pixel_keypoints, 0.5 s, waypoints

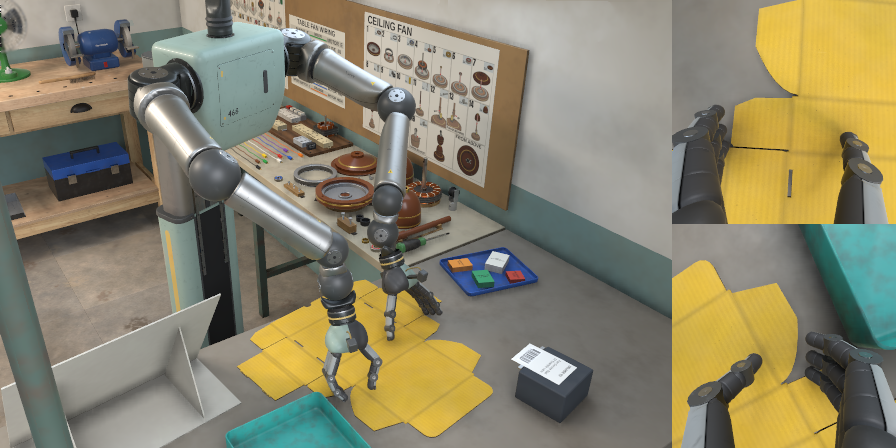R 43 351 1438, 19 98 11, -96 21 -20, 50, tips 0 -35 145, 23 33 146, 0 33 146, -23 32 146. L 187 240 1647, 31 94 13, -75 33 -57, 126, tips 0 76 145, 23 -74 147, 0 -74 147, -23 -73 147. Base. Camera 1834, 0 -87 -48

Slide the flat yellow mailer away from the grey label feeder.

R498651516526720518493737515t500499500i500501500m500501500r500504501 L542566519538650519576613523t500500500r500505501 B500500500
